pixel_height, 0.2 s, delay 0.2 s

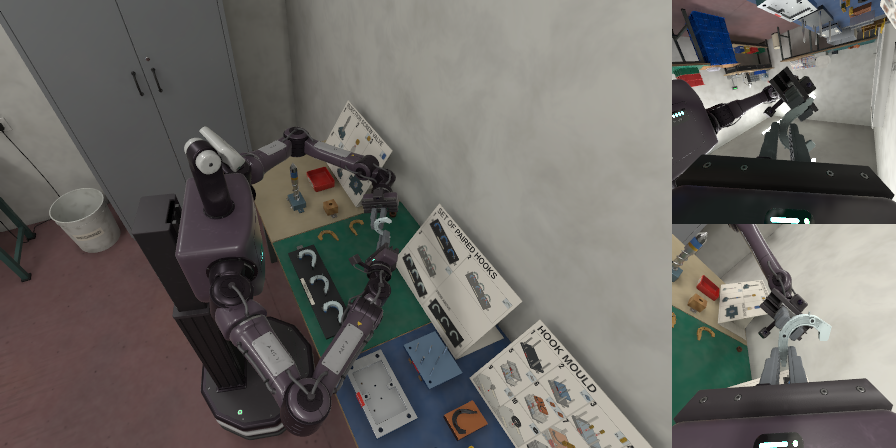R 150 903 764, 19 1 98, 47 -88 -8, 11. L 126 877 789, -18 0 -98, 95 -25 -18, 14. Base. Camera 1207, 0 74 67, 100 0 0

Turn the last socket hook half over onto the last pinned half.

R383235304500500499515 L376224329500500500486 B500500500
